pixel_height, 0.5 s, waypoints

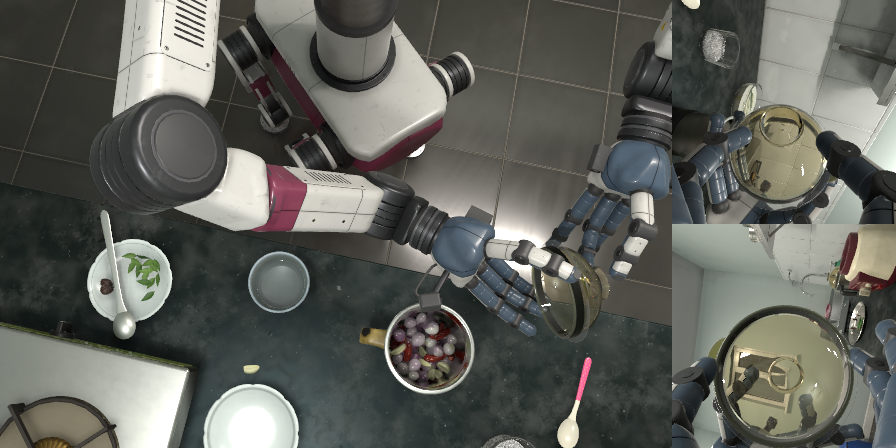R 257 697 75, 84 -18 -51, 6 97 -25, 104, tips 0 -63 145, 23 78 145, 0 58 147, -23 77 145. L 322 687 109, -31 22 -93, 6 -97 -25, 52, tips 0 35 145, 23 -101 131, 0 -34 147, -23 -101 131. Camera 947, 0 98 22, 100 0 0

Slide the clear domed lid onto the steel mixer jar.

R548291250500500500485t500519502i500501500m500471500 L598277256500499500501t500500500i500498498m500500500r500498498
